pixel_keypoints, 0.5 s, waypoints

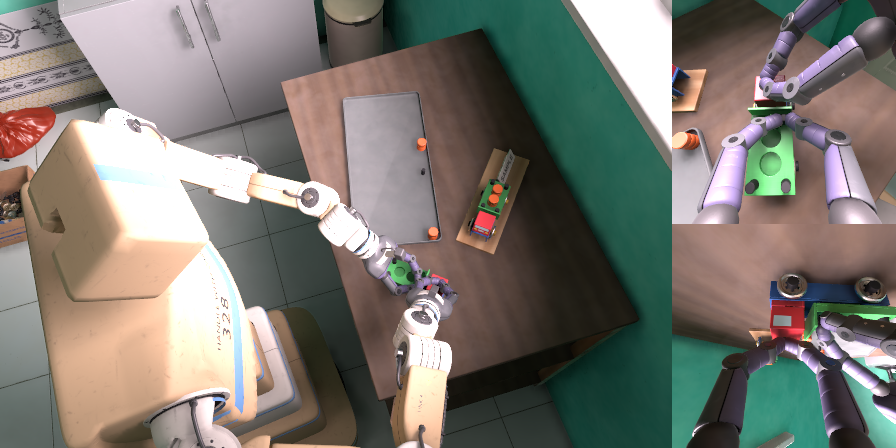R 222 127 1229, 34 -29 89, -91 -35 23, 0, tips 0 -5 145, 0 5 146. L 174 131 1252, 71 55 44, -42 83 -36, 1, tips 0 9 144, 0 -9 145. Base. Camera 1257, -6 -43 -90

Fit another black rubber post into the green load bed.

R590622502606590502597585502t500521488i500469480 L541543499575594500579579502t500504500i500497501 B500500500
